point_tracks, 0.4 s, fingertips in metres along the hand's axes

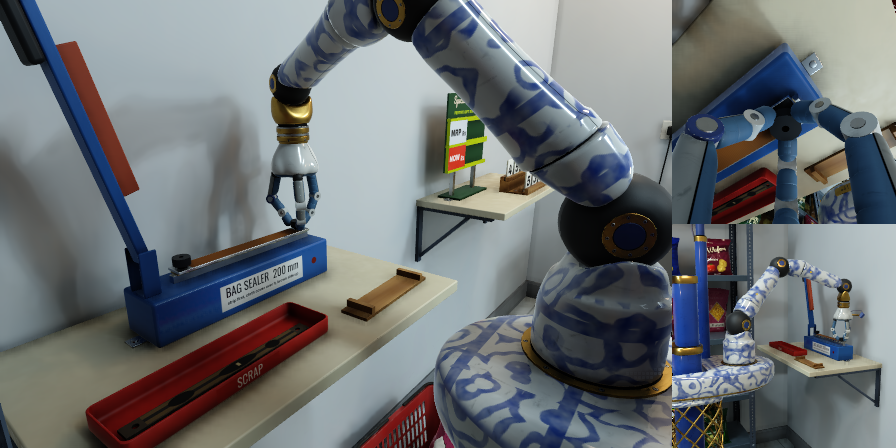R -75 -8 855, 2 96 28, 95 7 -29, 20, tips 0 -16 145, 18 5 145, -15 12 146. Base. Camera 1194, -1 -96 -29
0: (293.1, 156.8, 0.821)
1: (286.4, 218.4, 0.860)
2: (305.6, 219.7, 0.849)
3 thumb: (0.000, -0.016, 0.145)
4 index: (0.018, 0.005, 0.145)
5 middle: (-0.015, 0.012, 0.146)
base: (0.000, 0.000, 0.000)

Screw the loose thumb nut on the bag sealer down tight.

0: (293.3, 156.1, 0.822)
1: (285.7, 217.7, 0.861)
2: (306.7, 218.9, 0.850)
3 thumb: (0.000, -0.018, 0.145)
4 index: (0.019, 0.006, 0.146)
5 middle: (-0.015, 0.014, 0.146)
